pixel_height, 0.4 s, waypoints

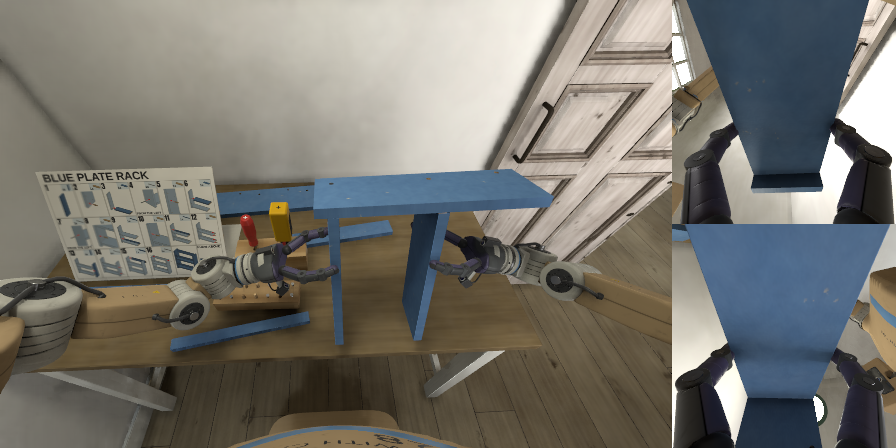R 172 412 312, -97 -25 3, 4 -27 -96, 103, tips 0 -62 146, 0 57 147. L -13 415 305, 96 -25 11, -4 27 96, 103, tips 0 61 146, 0 -59 147. Base. Camera 674, 0 75 66, 100 0 0

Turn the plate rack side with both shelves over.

R427261245527500501485t500548495i500435484 L329265241527500501485t500454495i500565484 B500500500
